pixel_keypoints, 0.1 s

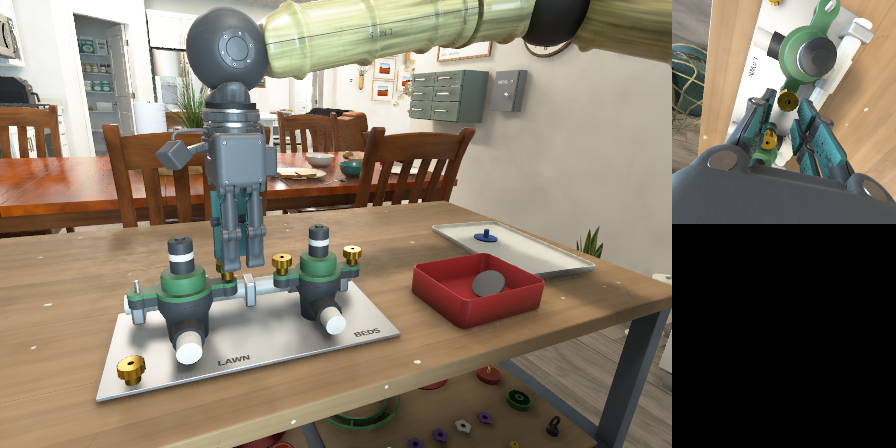R -125 32 483, -3 95 31, -48 -29 83, 31. Camera 1105, 4 -95 -31

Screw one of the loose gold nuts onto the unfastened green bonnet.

R395394511413541525387527496
